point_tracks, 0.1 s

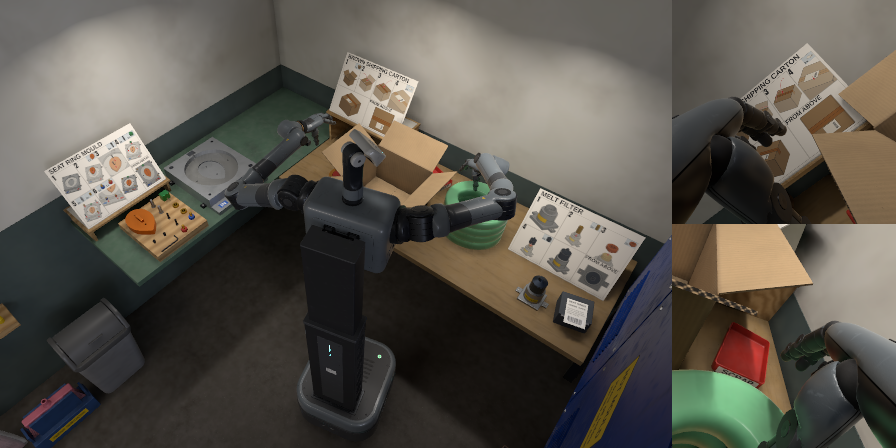R 586 -201 2110, -2 54 84, -30 -81 51, 96, tips 17 -11 122, 29 104 124, 6 106 125, -18 103 121. L -52 -409 2145, 38 27 88, -58 82 0, 96, tips 17 13 122, 29 -106 123, 6 -107 125, -18 -107 121. Base. Camera 1694, -2 -66 -75
0: (476.1, 159.3, 2.008)
1: (474.5, 187.3, 2.080)
2: (463.0, 167.1, 2.139)
3: (0.017, -0.011, 0.122)
4: (0.029, 0.104, 0.124)
5: (0.006, 0.106, 0.125)
6: (-0.018, 0.103, 0.121)
10: (312.1, 118.7, 2.039)
11: (315.9, 141.8, 2.145)
12: (330.9, 120.6, 2.145)
13: (0.017, 0.013, 0.122)
14: (0.029, -0.106, 0.123)
15: (0.006, -0.107, 0.125)
16: (-0.018, -0.107, 0.121)
base: (0.000, 0.000, 0.000)

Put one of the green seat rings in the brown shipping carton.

0: (473.4, 165.3, 2.035)
1: (471.8, 192.5, 2.107)
2: (460.9, 172.9, 2.165)
3: (0.017, -0.007, 0.123)
4: (0.029, 0.102, 0.125)
5: (0.006, 0.105, 0.125)
6: (-0.018, 0.101, 0.121)
10: (312.1, 118.7, 2.039)
11: (316.0, 141.8, 2.145)
12: (331.0, 120.5, 2.146)
